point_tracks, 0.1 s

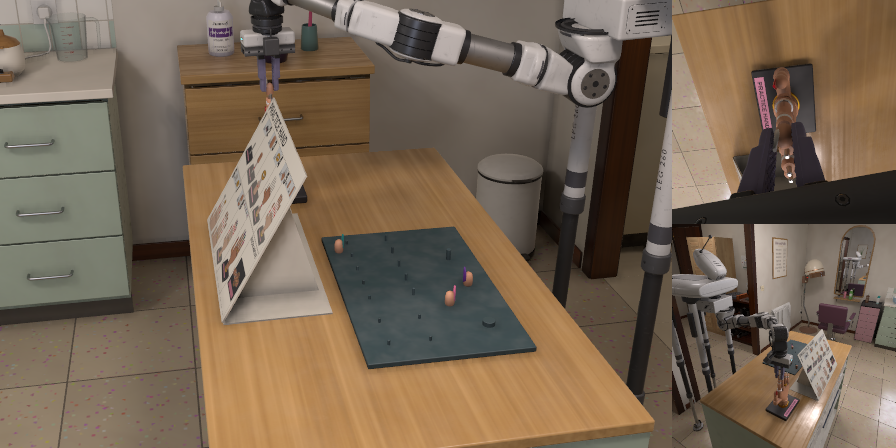R -147 -307 2005, 0 90 43, 96 -12 25, 16. Base. Camera 825, 0 -90 -43
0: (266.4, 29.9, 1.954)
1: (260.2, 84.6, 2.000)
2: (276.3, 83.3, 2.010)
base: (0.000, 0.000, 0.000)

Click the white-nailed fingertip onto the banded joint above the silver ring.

0: (266.3, 34.1, 1.957)
1: (263.9, 88.4, 2.006)
2: (272.9, 87.6, 2.011)
